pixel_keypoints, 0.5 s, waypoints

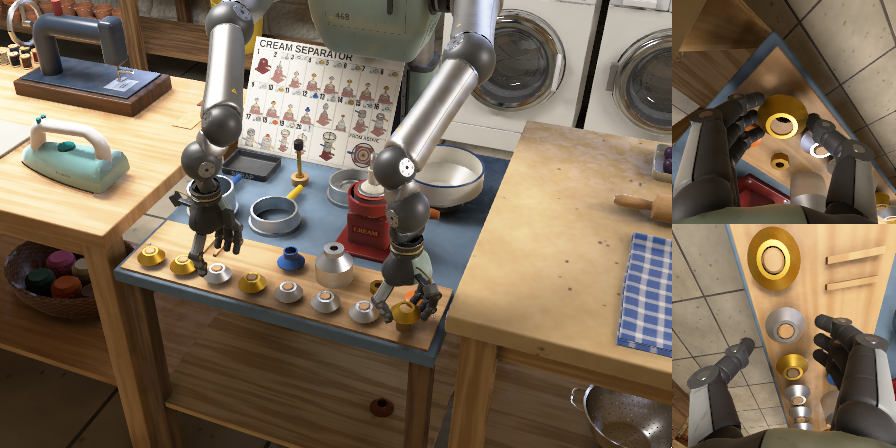R -250 68 1550, 1 80 60, 45 -54 71, 70, tips 0 -44 145, 23 43 147, 0 43 147, -23 43 146. L 132 166 1439, 3 81 59, -93 24 -29, 53, tips 0 35 144, 23 -30 146, 0 -37 146, -23 -30 146. Base. Camera 1010, -1 -82 -58

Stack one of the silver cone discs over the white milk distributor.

R373477500366567499392528501t500500500i500500499m500500500r500500500 L558395501543480503571470500t500492499i500501500m500510499r500501500 B500500500
